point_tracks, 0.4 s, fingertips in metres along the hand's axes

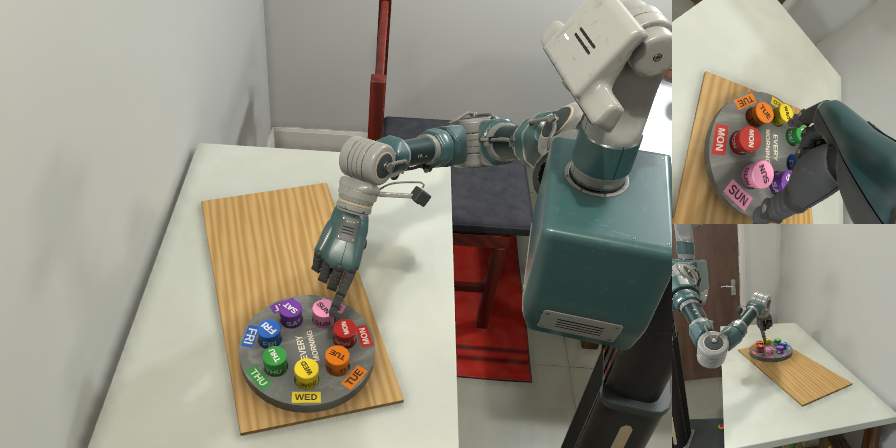R 8 104 1299, -18 69 70, -22 67 -71, 72, tips 15 -12 123, 15 106 124, 6 43 74, -10 41 65, -21 39 59. Base. Camera 1110, 1 -72 -69
0: (353.4, 236.4, 1.214)
1: (345.1, 264.6, 1.331)
2: (333.8, 303.5, 1.266)
3 thumb: (0.015, -0.012, 0.123)
4 index: (0.015, 0.106, 0.124)
5 middle: (0.006, 0.043, 0.074)
6 ring: (-0.010, 0.041, 0.065)
7 little: (-0.021, 0.039, 0.059)
base: (0.000, 0.000, 0.000)

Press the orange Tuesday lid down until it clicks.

0: (361.1, 197.4, 1.276)
1: (344.3, 225.5, 1.392)
2: (335.5, 261.3, 1.325)
3 thumb: (0.015, -0.013, 0.122)
5 middle: (0.007, 0.044, 0.073)
6 ring: (-0.010, 0.040, 0.066)
7 little: (-0.021, 0.039, 0.060)
